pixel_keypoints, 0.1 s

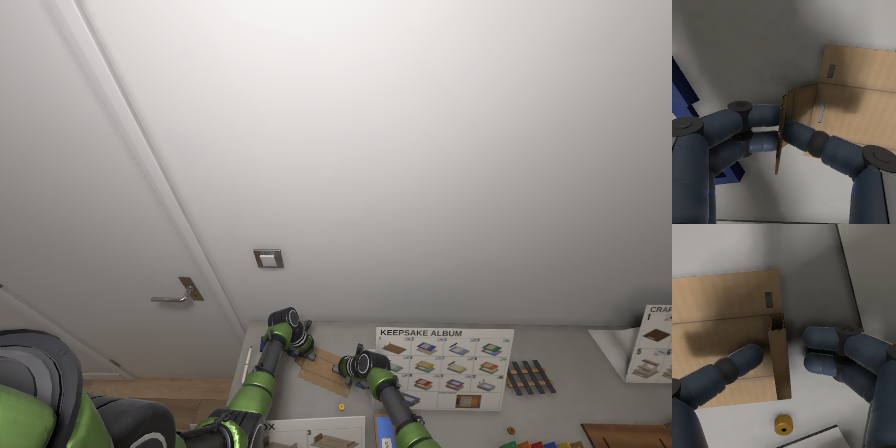R 59 553 934, 8 70 71, 94 19 -30, 30, tips 0 -25 130, 12 22 131, -12 22 131. L -138 483 969, -18 68 71, 92 38 -13, 0, tips 0 6 128, 12 -9 130, -12 -9 130. Base. Camera 1043, 0 -74 -67

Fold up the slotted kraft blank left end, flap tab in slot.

R514715504508727505523735501t500493503i500500500m500501500 L465676499464695499459691499t500498498i500503499m500503499 B500500500
